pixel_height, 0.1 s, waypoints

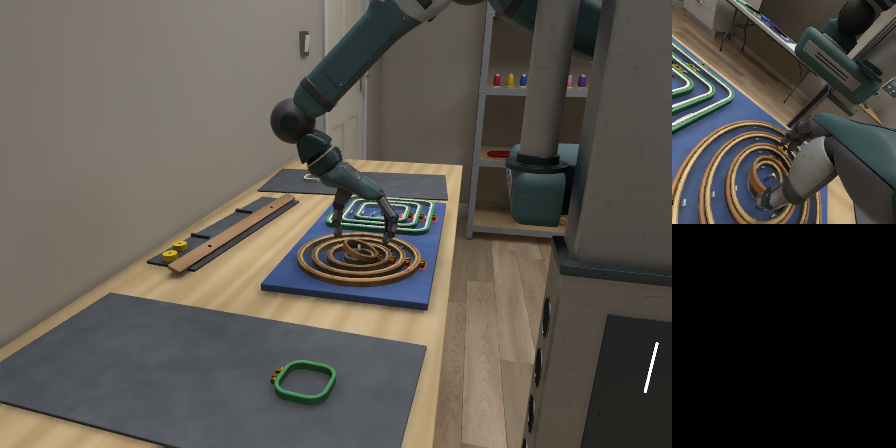R 48 329 873, 3 99 10, 97 -1 -24, 76, tips 15 1 125, 22 92 126, 4 92 126. Base. Camera 400, 0 34 94, 100 0 0

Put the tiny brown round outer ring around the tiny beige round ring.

R361229074500500500500t500500500i500499500m500500500
